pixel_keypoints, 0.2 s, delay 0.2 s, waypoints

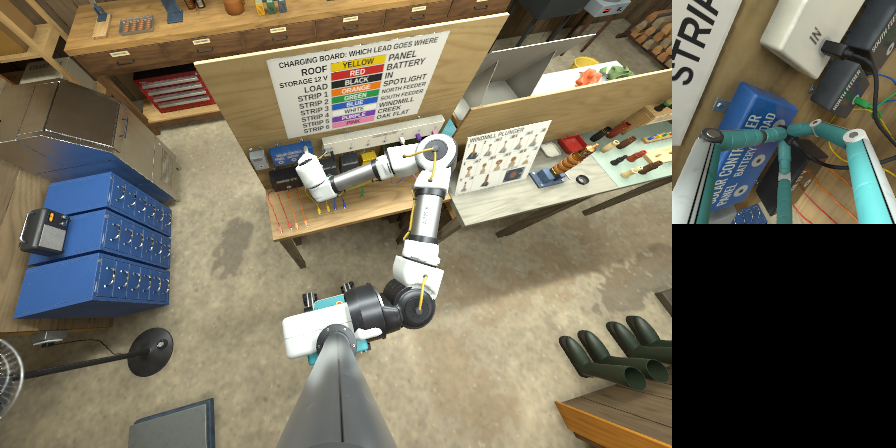R -123 -282 979, -15 -40 90, 16 89 42, 4, tips 0 -3 195, 9 6 198, -10 7 198. Base. Camera 1048, 0 -38 -93

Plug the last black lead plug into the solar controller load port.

R471405505469389498472409512t500509497i457487477m541483478 B500500500
